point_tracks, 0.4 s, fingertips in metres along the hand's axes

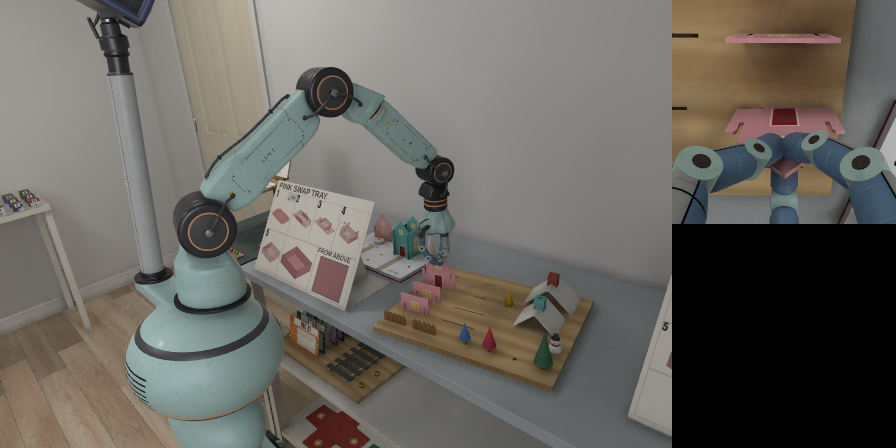R 271 95 1280, 11 92 38, -38 -31 87, 1, tips 0 -8 146, 7 3 146, -9 5 147. Base. Camera 701, -10 -92 -38
0: (435.1, 217.2, 1.235)
1: (438.7, 260.2, 1.271)
2: (434.2, 257.2, 1.290)
3 thumb: (0.000, -0.008, 0.146)
4 index: (0.007, 0.003, 0.146)
5 middle: (-0.009, 0.005, 0.147)
base: (0.000, 0.000, 0.000)

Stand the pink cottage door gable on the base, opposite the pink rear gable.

0: (435.0, 206.8, 1.225)
1: (438.5, 250.3, 1.261)
2: (434.2, 247.6, 1.279)
3 thumb: (0.000, 0.002, 0.141)
4 index: (-0.006, -0.003, 0.138)
5 middle: (0.006, -0.003, 0.137)
